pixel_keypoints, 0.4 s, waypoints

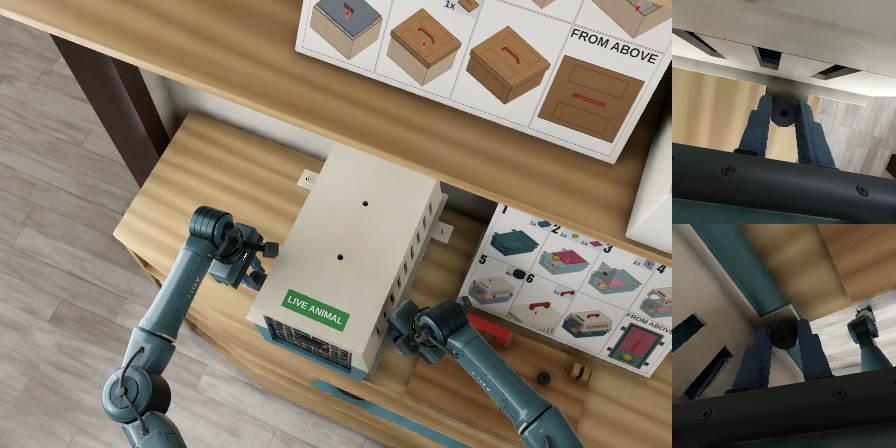R 124 218 1261, -24 29 93, 70 71 -4, 25. L -161 104 1314, 25 48 84, -42 84 -35, 24. Base. Camera 2248, 0 -41 -91

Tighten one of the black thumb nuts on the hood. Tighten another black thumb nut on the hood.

R588655499558660499570678499 L395536500414588501422565499 B500500500
